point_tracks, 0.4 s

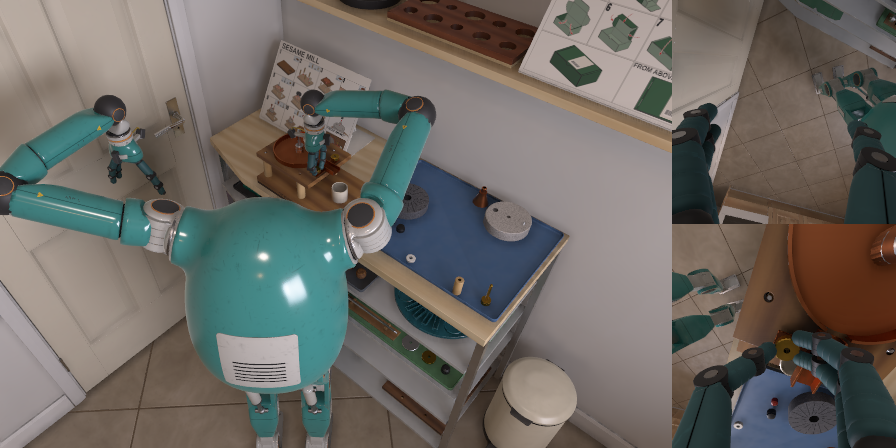R -61 -171 1607, 0 68 73, 27 -70 66, 15, tips 0 -16 145, 12 16 146, -12 16 146. L -538 -111 1425, 1 69 73, 93 27 -26, 126, tips 0 75 145, 12 -74 147, -12 -74 147. Base. Camera 1198, 0 -69 -73
0: (313.8, 135.6, 1.519)
1: (313.3, 170.8, 1.596)
2: (316.7, 163.5, 1.619)
3: (0.000, -0.016, 0.145)
4: (0.012, 0.016, 0.146)
5: (-0.012, 0.016, 0.146)
10: (123.6, 147.0, 1.338)
11: (159.5, 188.7, 1.407)
12: (114.8, 175.5, 1.444)
13: (0.000, 0.075, 0.145)
14: (0.012, -0.074, 0.147)
15: (-0.012, -0.074, 0.147)
base: (0.000, 0.000, 0.000)

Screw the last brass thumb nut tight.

0: (313.2, 135.3, 1.522)
1: (311.5, 167.7, 1.607)
2: (317.6, 166.2, 1.611)
3: (0.000, 0.005, 0.135)
4: (0.012, 0.000, 0.140)
5: (-0.012, -0.001, 0.139)
10: (123.8, 147.1, 1.339)
11: (159.7, 188.7, 1.407)
12: (115.0, 175.6, 1.445)
